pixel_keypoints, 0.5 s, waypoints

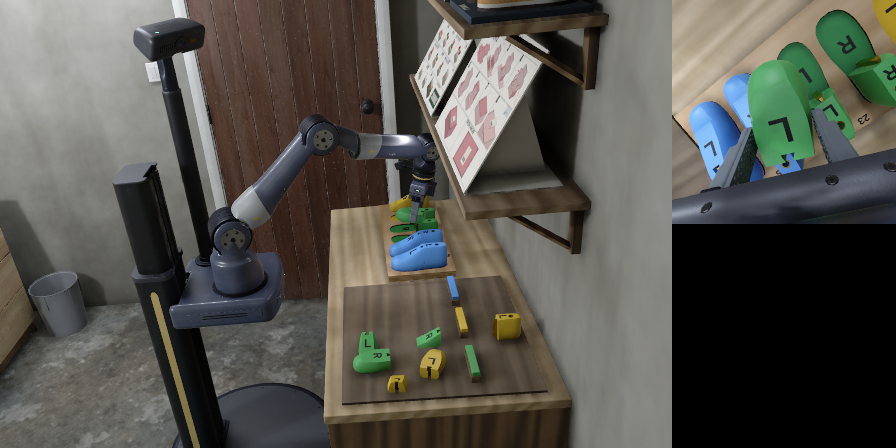R 249 -33 1919, -9 85 51, 35 -45 82, 57. Base. Camera 1005, -10 -89 -45

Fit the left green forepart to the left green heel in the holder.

R579422526573482523572468521 B500500500
